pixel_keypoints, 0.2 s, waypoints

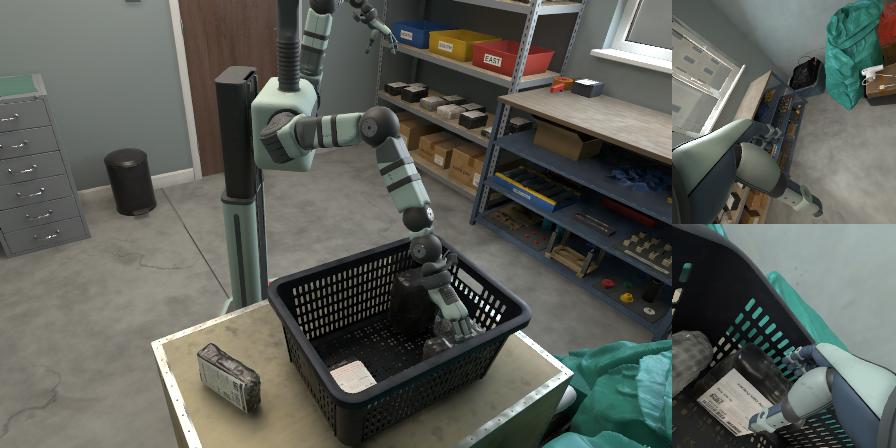R 263 247 1020, 2 88 47, 48 40 -78, 75, tips 13 -4 105, 18 83 105, 4 84 105, -10 84 102. L 166 -639 1669, -4 84 54, -100 -8 4, 81, tips 13 10 103, 18 -89 104, 3 -89 105, -11 -90 102. Base. Camera 927, 4 -84 -55

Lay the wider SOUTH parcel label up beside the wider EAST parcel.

R618605510598650511628688508t500499500i500500500m500500500r500500500 L546190500 B500500500
